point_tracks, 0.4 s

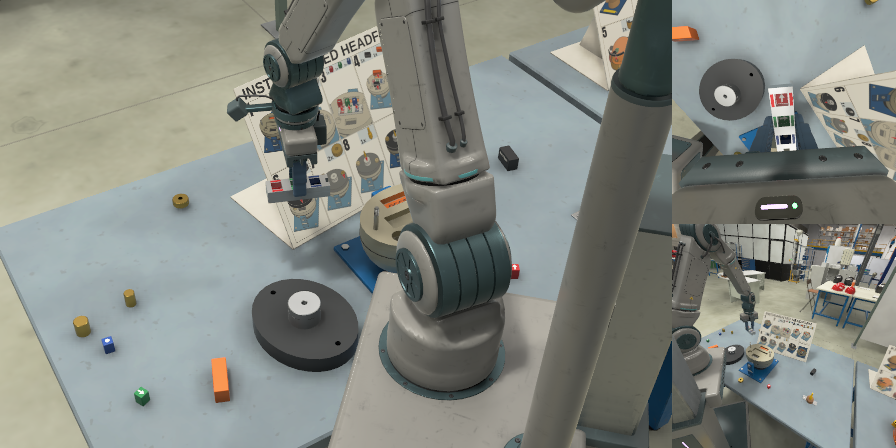R -61 -68 1404, 0 74 67, -19 -66 73, 30. Base. Camera 1079, 1 -75 -66
0: (294.7, 118.1, 1.324)
1: (299.2, 189.9, 1.386)
2: (294.2, 170.5, 1.422)
base: (0.000, 0.000, 0.000)

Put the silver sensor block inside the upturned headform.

0: (369.7, 98.2, 1.299)
1: (372.4, 169.9, 1.365)
2: (362.2, 155.4, 1.392)
